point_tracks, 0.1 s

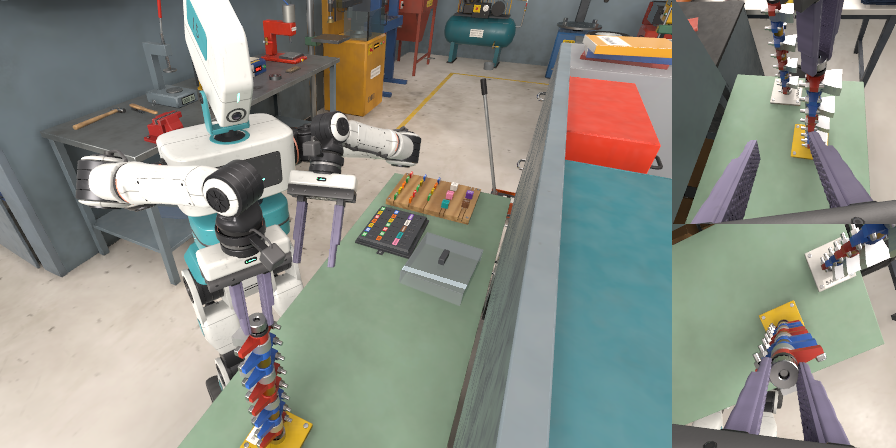R -134 164 670, 0 82 58, -85 30 -43, 29. L -42 68 762, -12 99 -7, -98 -10 16, 56. Base. Camera 917, 0 -82 -58
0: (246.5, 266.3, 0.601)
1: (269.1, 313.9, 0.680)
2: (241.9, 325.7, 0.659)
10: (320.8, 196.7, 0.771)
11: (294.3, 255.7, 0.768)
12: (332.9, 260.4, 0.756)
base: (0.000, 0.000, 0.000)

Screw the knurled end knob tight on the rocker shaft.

0: (246.4, 266.9, 0.600)
1: (261.5, 319.8, 0.670)
2: (249.6, 320.6, 0.668)
10: (320.8, 196.5, 0.771)
11: (294.3, 255.6, 0.768)
12: (332.8, 260.2, 0.756)
